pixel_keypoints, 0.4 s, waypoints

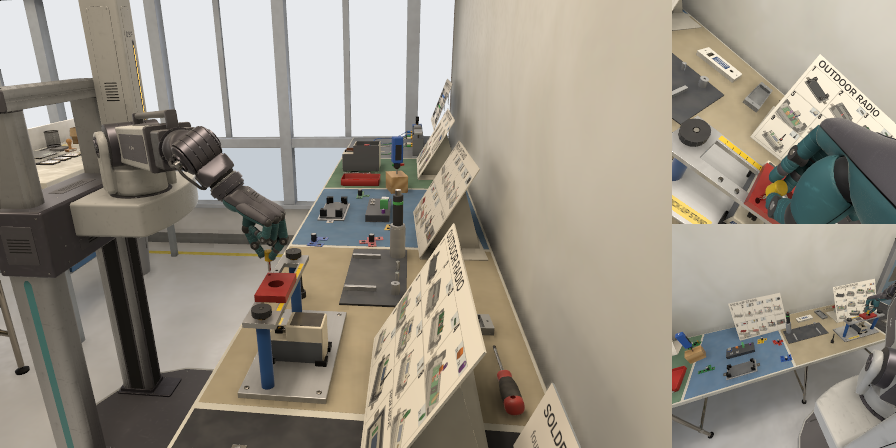R -131 53 963, 3 94 34, 99 2 -15, 8, tips 15 34 122, 24 57 122, 6 58 123, -8 28 65, -17 31 57. Base. Camera 587, -3 -94 -34

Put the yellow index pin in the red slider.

R426457502427545502437546503t501510497i499496499m500495498r500500499l501500501 B500500500
